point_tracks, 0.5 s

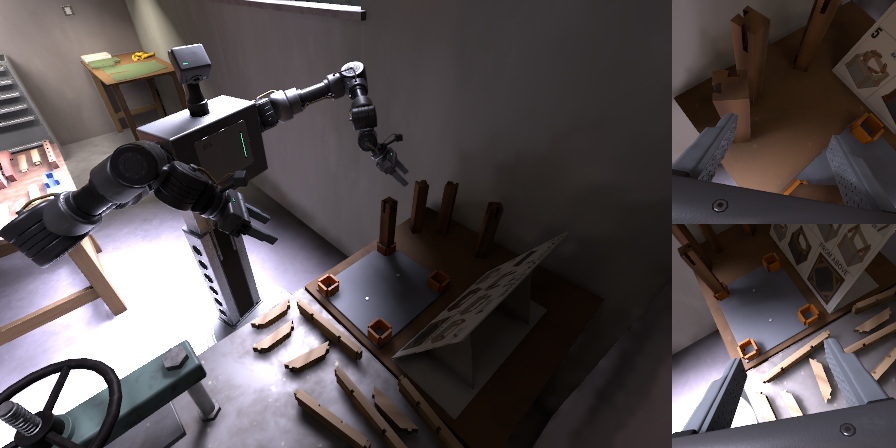R -159 11 770, 66 40 64, 36 57 -73, 70. L 265 -182 1286, 72 61 33, -18 62 -77, 80. Base. Camera 1801, -4 -78 -63
0: (220.6, 205.2, 0.694)
1: (262.4, 216.7, 0.803)
2: (270.6, 239.4, 0.737)
10: (382.7, 154.7, 1.247)
11: (403.4, 182.7, 1.248)
12: (403.8, 169.4, 1.325)
base: (0.000, 0.000, 0.000)

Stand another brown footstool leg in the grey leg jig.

0: (220.7, 205.3, 0.694)
1: (262.5, 216.8, 0.803)
2: (270.7, 239.6, 0.737)
10: (393.2, 161.4, 1.288)
11: (415.0, 185.7, 1.311)
12: (407.6, 173.0, 1.388)
